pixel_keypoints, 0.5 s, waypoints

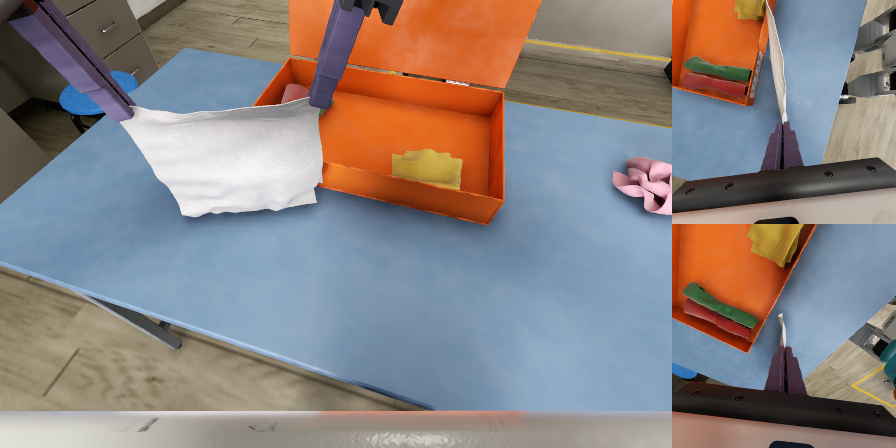R -19 -158 380, -32 53 78, 9 84 -53, 2. L -257 -139 371, 18 51 84, 9 84 -53, 2. Base. Head 0 55. Camera 460, 0 -57 -82

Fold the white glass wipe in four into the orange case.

R527244514487367518488382529 L187268516290404531293388521 B500500500
